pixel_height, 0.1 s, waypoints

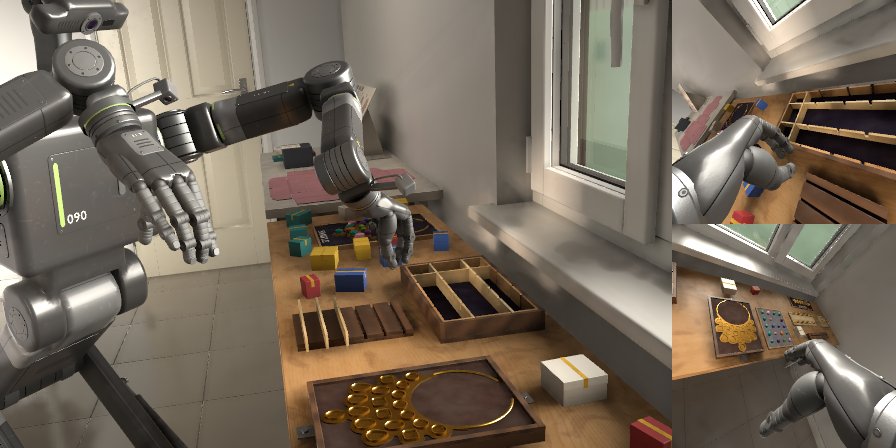R -211 210 711, -1 100 0, 79 1 -61, 96, tips 15 -12 123, 21 106 124, 4 106 125, -13 107 122, -28 104 102. L 76 373 1048, 4 100 5, -59 7 -80, 12, tips 15 -33 124, 24 -60 126, 6 -61 125, -10 -41 65, -22 -40 58. Base. Camera 466, -2 28 96, 100 8 0

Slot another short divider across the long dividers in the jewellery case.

R174241257500500500500 L370266093500541500499t500501500i501500500m500501500r500500501l500500501 B500500499
